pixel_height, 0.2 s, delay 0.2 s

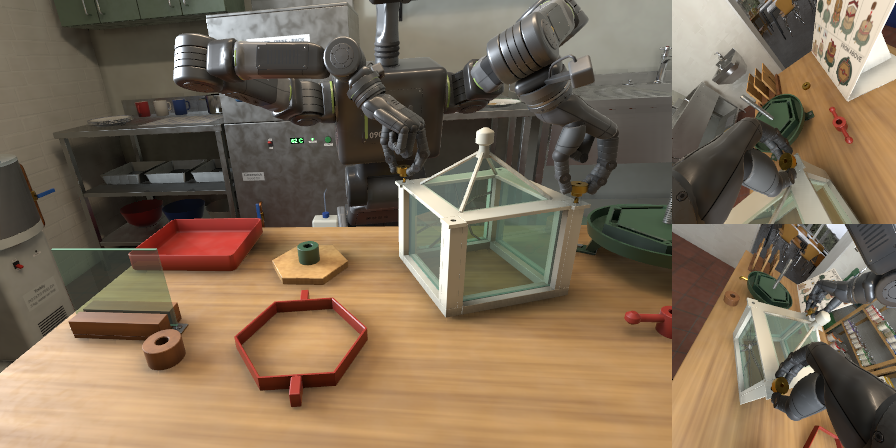R 116 203 732, 0 100 0, 87 0 -49, 19, tips 15 29 124, 24 63 126, 6 63 125, -10 42 56, -22 42 51. L 356 204 572, 0 100 0, -100 0 -9, 19, tips 15 -29 124, 24 -63 125, 6 -63 125, -10 -42 56, -22 -41 51. Base. Camera 399, -3 39 92, 100 7 0

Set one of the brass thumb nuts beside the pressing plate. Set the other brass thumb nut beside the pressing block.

R403165198500500500485t502511497i499492498m500495499r500501499l500500499 L577182197500501500485t501485495i499509497m501507497r500500500l500500500 B500500500
